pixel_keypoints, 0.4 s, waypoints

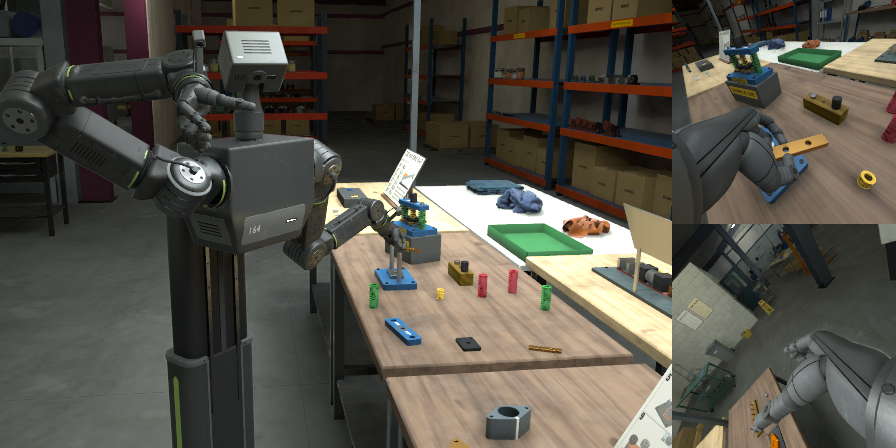R -159 -155 965, 84 34 -42, -54 47 -70, 81, tips 13 -10 103, 18 89 104, 3 90 105, -11 90 102, -24 88 86. L 220 83 2135, 47 88 9, -23 22 -95, 6, tips 15 -26 90, 17 -51 92, 5 -38 52, -8 -36 47, -19 -35 43. Base. Camera 714, 0 -97 -23

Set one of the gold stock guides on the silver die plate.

R332309500413323500368360500 L527485543546529553546527548t502484491i502515490m500500500r500500500l501501501 B500500500
